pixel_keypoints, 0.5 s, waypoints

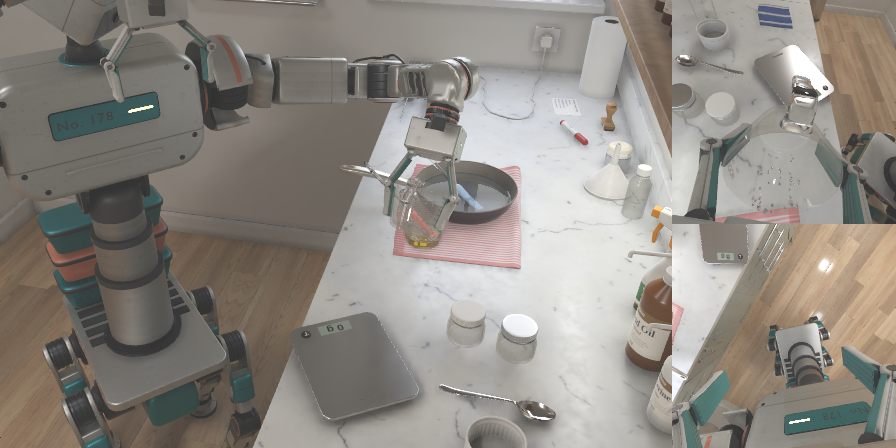R -289 -227 1134, 0 83 56, -85 30 -44, 144. L 145 -14 1244, -27 96 -1, -90 -25 36, 98. Camera 859, 0 -83 -56

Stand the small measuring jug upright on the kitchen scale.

R319194500375285500282315500 L557472380527542445572583421
